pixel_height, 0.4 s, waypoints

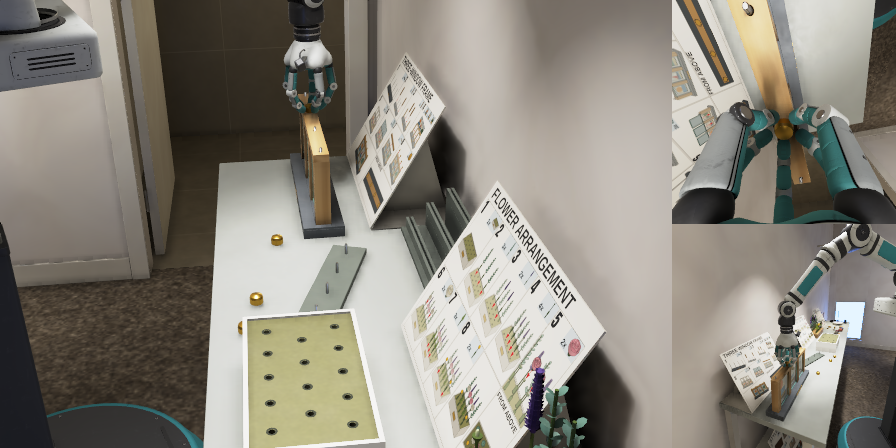R -71 583 1750, 0 100 0, -48 0 88, 30, tips 0 -23 146, 22 -7 147, 14 19 146, -14 18 146, -22 -7 146. Base. Camera 784, -1 45 89, 100 2 0

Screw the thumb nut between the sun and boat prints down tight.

R309103201501400500501t500500500i500500500m501500500r499500500l500500500
